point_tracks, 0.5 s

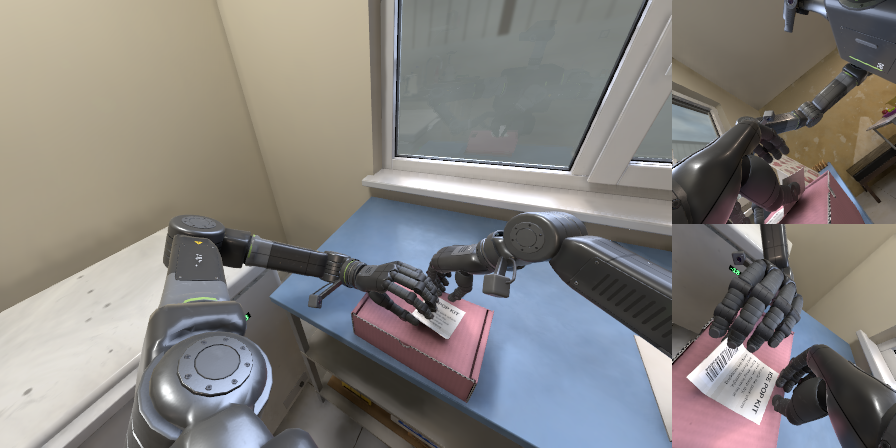R 233 146 498, 14 81 57, -68 -34 65, 10, tips 15 34 124, 21 59 125, 4 59 125, -13 60 122, -27 62 110. L 151 165 425, 75 59 -30, -16 60 78, 42, tips 15 -18 124, 21 -75 125, 4 -75 125, -12 -76 121, -28 -78 109. Base. Head 54 29. Camera 518, -12 -83 -55
0: (453.2, 250.0, 0.429)
1: (451.9, 295.9, 0.488)
2: (438.0, 288.4, 0.507)
3: (0.015, 0.034, 0.124)
4: (0.021, 0.059, 0.125)
5: (0.004, 0.059, 0.125)
6: (-0.013, 0.060, 0.122)
7: (-0.027, 0.062, 0.110)
10: (365.9, 271.1, 0.461)
11: (411.3, 318.8, 0.449)
12: (426.3, 308.5, 0.401)
13: (0.015, -0.018, 0.124)
14: (0.021, -0.075, 0.125)
15: (0.004, -0.075, 0.125)
16: (-0.012, -0.076, 0.121)
17: (-0.028, -0.078, 0.109)
base: (0.000, 0.000, 0.000)
head: (0.941, 0.502)

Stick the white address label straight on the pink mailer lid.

0: (453.5, 251.0, 0.431)
1: (449.8, 295.3, 0.493)
2: (440.5, 290.4, 0.506)
3: (0.016, 0.044, 0.121)
4: (0.021, 0.054, 0.124)
5: (0.004, 0.056, 0.124)
10: (364.4, 271.8, 0.461)
11: (409.7, 319.9, 0.447)
12: (424.0, 309.2, 0.405)
13: (0.015, -0.018, 0.125)
14: (0.021, -0.067, 0.125)
15: (0.004, -0.068, 0.125)
16: (-0.012, -0.070, 0.121)
17: (-0.028, -0.072, 0.109)
head: (0.940, 0.502)
